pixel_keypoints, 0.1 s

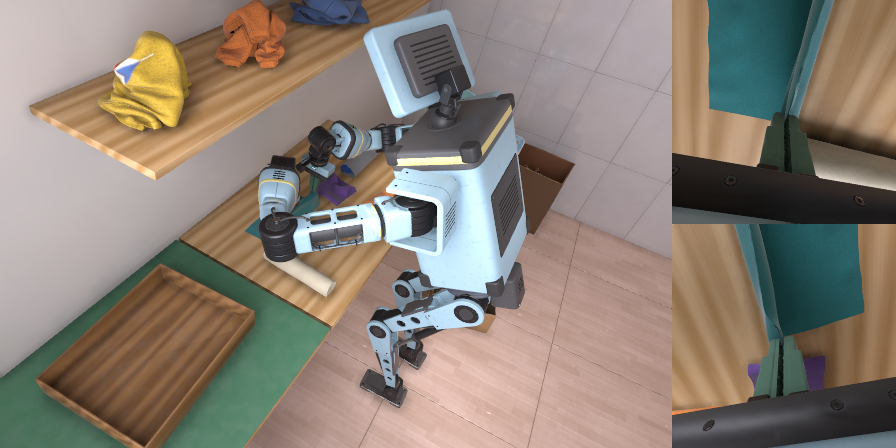R -79 -128 1637, -16 68 71, -84 -48 27, 2. L -184 -21 1513, -13 70 70, 84 45 -30, 3. Base. Camera 1149, 10 -71 -69

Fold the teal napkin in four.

R478408507478450506470444507 L442450507445495506437488507 B500500500
